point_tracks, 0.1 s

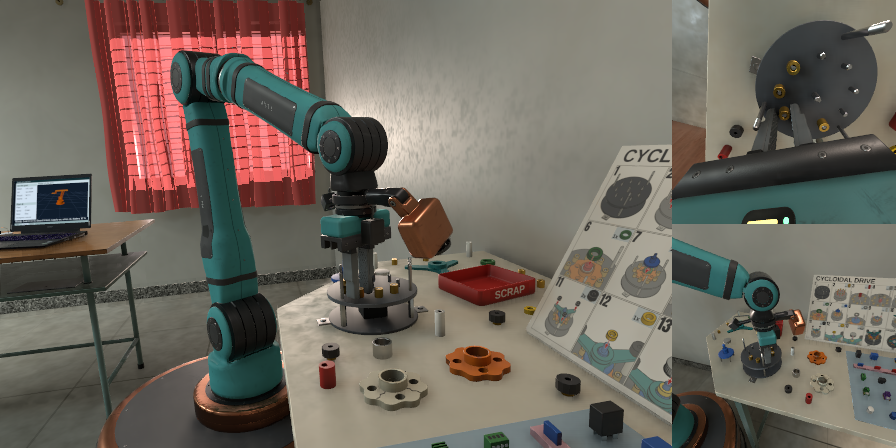R 38 102 682, 6 98 17, 73 -16 67, 20. Camera 282, -6 -98 -17
0: (354.9, 212.5, 0.662)
1: (349.8, 290.1, 0.669)
2: (367.0, 283.7, 0.695)

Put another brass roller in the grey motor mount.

0: (354.4, 202.8, 0.661)
1: (349.3, 280.7, 0.668)
2: (366.6, 274.6, 0.694)
